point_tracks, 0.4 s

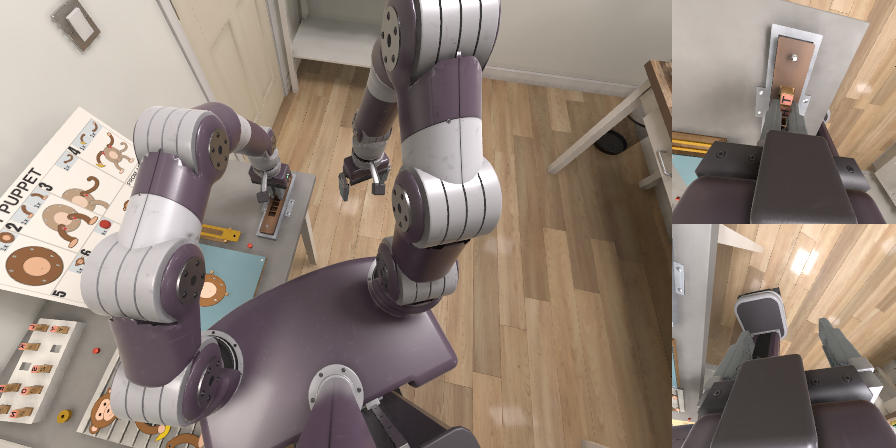R 69 -95 742, 0 42 91, 92 -37 17, 94. L -171 -91 823, 0 40 92, 98 19 -8, 13. Base. Camera 760, 0 -42 -91
0: (365.7, 158.4, 0.633)
1: (341.4, 194.6, 0.733)
2: (380.5, 179.6, 0.752)
10: (267.5, 167.9, 0.713)
11: (281.7, 192.8, 0.822)
12: (270.9, 190.7, 0.824)
base: (0.000, 0.000, 0.000)

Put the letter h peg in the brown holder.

0: (365.8, 158.5, 0.633)
1: (341.6, 194.7, 0.733)
2: (380.6, 179.7, 0.752)
10: (266.9, 170.4, 0.714)
11: (279.1, 195.0, 0.823)
12: (272.5, 193.7, 0.825)
